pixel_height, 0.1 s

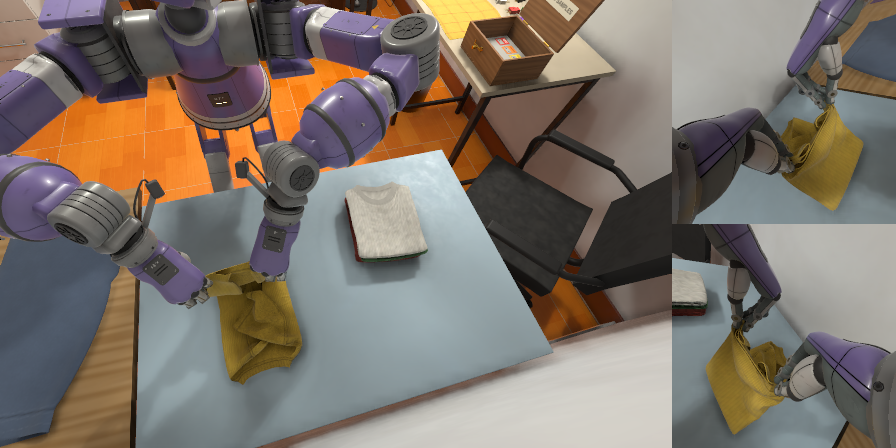R -231 582 186, 0 99 14, 75 9 -66, 0, tips 15 40 125, 22 53 127, 4 50 126, -13 47 122. L -109 582 226, -8 99 11, 22 -9 97, 0, tips 15 -38 126, 21 -52 126, 3 -49 127, -13 -47 121. Base. Camera 758, 3 88 48, 100 -4 0

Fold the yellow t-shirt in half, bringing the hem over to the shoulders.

R203292171501501501500t501514495i499491497m501496498r500500500 L271273170502500499500t501482494i499511496m501505497r500500500
